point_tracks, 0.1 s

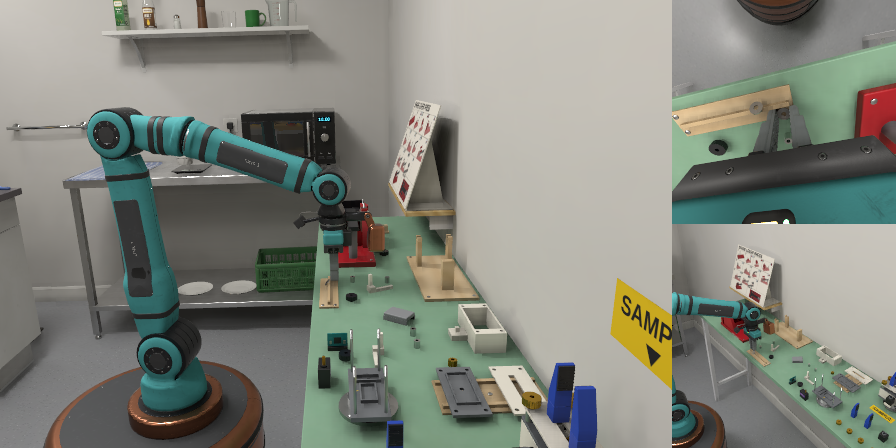R -4 125 1316, 3 96 26, -1 -26 96, 17. Camera 490, -3 -96 -26
0: (332.1, 227.0, 1.284)
1: (333.5, 275.5, 1.298)
2: (333.4, 270.2, 1.334)

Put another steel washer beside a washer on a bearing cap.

0: (332.1, 213.0, 1.290)
1: (333.1, 260.3, 1.312)
2: (333.7, 257.7, 1.331)
